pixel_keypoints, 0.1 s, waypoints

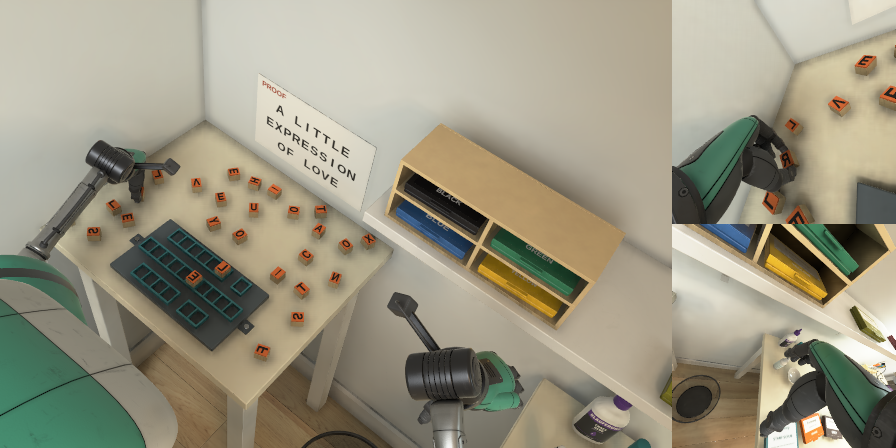R 169 236 858, -13 62 77, 87 -30 39, 96, tips 15 -12 123, 21 106 124, 4 106 125, -13 107 122, -28 104 102. L -413 -70 1328, -14 62 77, 6 79 -62, 10, tips 15 -29 125, 15 -63 125, 6 -43 73, -10 -41 65, -21 -39 58. Base. Camera 1060, 13 -62 -77

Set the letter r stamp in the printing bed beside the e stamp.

R652697500 L296380492301448495303437490t501485495i502514495m500500496r500500496l501499496 B499500500
